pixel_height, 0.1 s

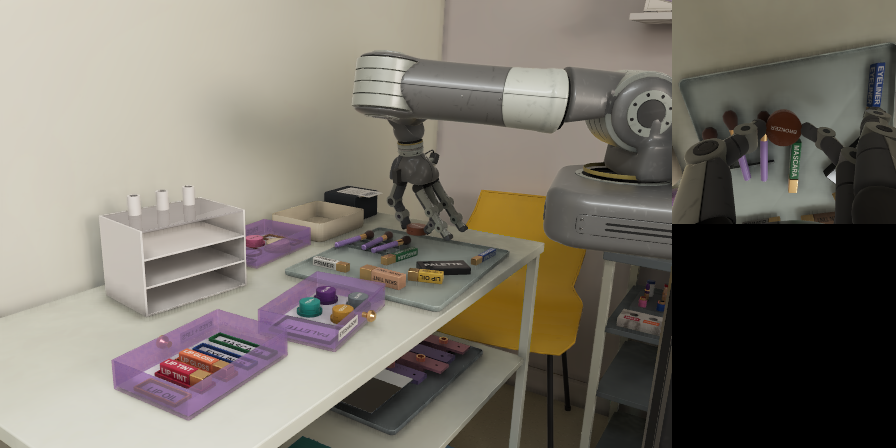R 201 391 1443, 14 99 10, 70 -3 -72, 45, tips 0 -35 176, 30 109 169, 0 32 178, -30 111 168. Base. Camera 460, 0 26 96, 100 -1 0

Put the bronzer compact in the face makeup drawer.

R392217083500469500485t500507498i500500500m500489497r500498501 B500500500
